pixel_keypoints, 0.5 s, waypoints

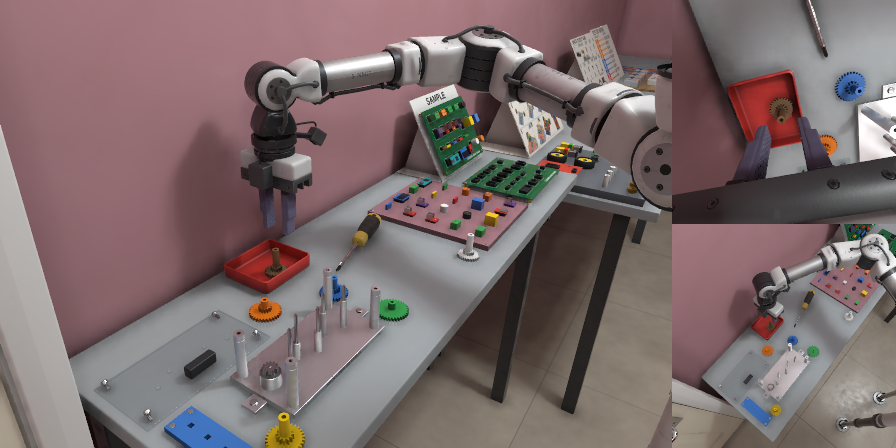R -95 -2 849, 0 90 44, 81 26 -52, 32. Base. Camera 1275, 1 -90 -44

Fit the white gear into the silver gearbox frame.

R557371529542467527567478527
